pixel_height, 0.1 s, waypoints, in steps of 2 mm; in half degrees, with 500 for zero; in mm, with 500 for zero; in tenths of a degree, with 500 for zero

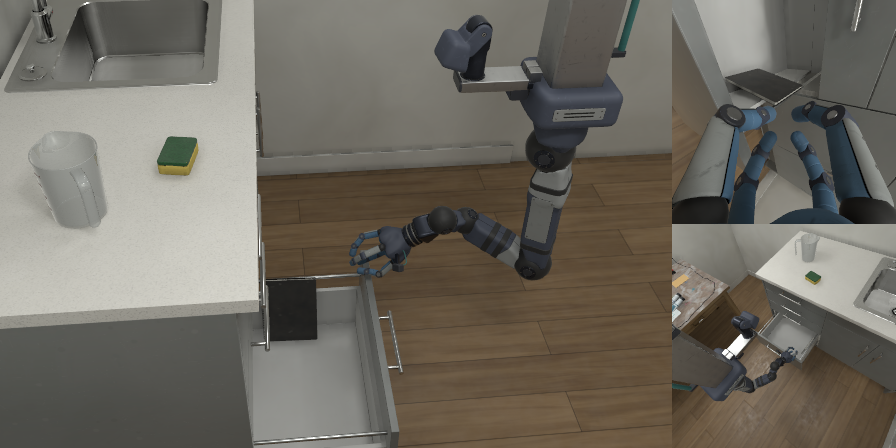R 65 1319 1354, -83 56 -1, -39 -57 72, 31, tips 0 -24 147, 23 0 146, 0 23 146, -24 0 146. Base. Camera 1813, 0 66 75, 100 -1 0

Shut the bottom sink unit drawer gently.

R382269236500499501499t500500500i501499500m500500500r500500500 B500500500
